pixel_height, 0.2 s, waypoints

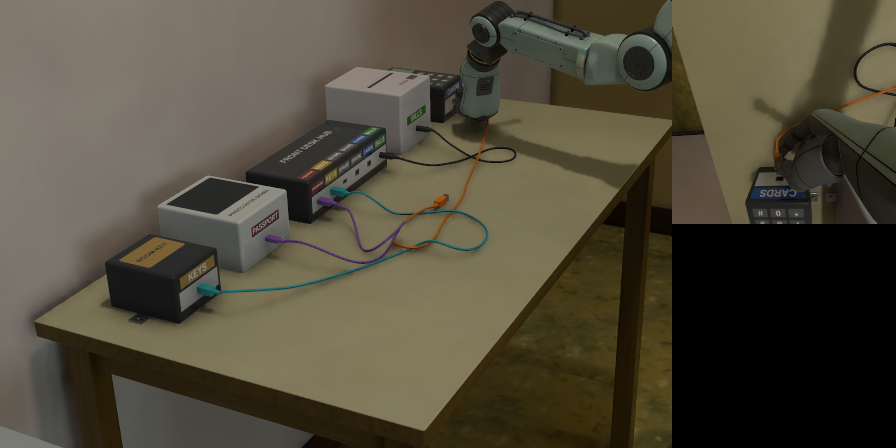R 238 754 2228, -27 36 89, 11 93 -35, 0, tips 26 62 142, 28 86 152, 7 49 77, -13 45 71. Base. Camera 805, -2 42 91, 100 5 0

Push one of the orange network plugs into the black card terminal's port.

R465094055488498502500t501510495i500489498m500500500r500500500 B500500500
